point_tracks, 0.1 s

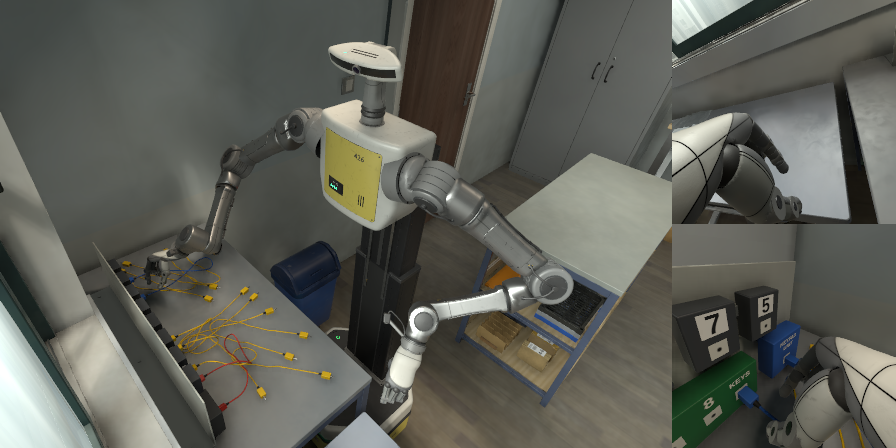R -635 207 1444, -27 95 18, -89 -31 34, 18, tips 15 26 134, 17 74 135, 7 47 78, -11 44 70. L 134 452 1114, -21 74 64, 30 -57 76, 18, tips 15 -27 135, 16 -75 136, 7 -47 80, -11 -43 72. Base. Camera 1146, 4 -79 -61
0: (160.0, 250.2, 1.423)
1: (157.6, 284.2, 1.438)
2: (149.6, 280.3, 1.451)
3: (0.015, 0.026, 0.134)
4: (0.017, 0.074, 0.135)
5: (0.007, 0.047, 0.078)
6: (-0.011, 0.044, 0.070)
10: (398.4, 367.1, 1.038)
11: (386.2, 384.1, 1.129)
12: (383.3, 396.5, 1.100)
13: (0.015, -0.027, 0.135)
14: (0.016, -0.075, 0.136)
15: (0.007, -0.047, 0.080)
16: (-0.011, -0.043, 0.072)
base: (0.000, 0.000, 0.000)

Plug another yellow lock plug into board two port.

0: (169.8, 254.3, 1.409)
1: (170.4, 288.9, 1.423)
2: (160.9, 286.3, 1.431)
3: (0.015, 0.027, 0.134)
4: (0.016, 0.074, 0.135)
5: (0.007, 0.047, 0.080)
6: (-0.011, 0.044, 0.071)
10: (398.4, 366.9, 1.038)
11: (386.3, 384.0, 1.129)
12: (383.3, 396.3, 1.100)
14: (0.016, -0.074, 0.136)
15: (0.006, -0.047, 0.081)
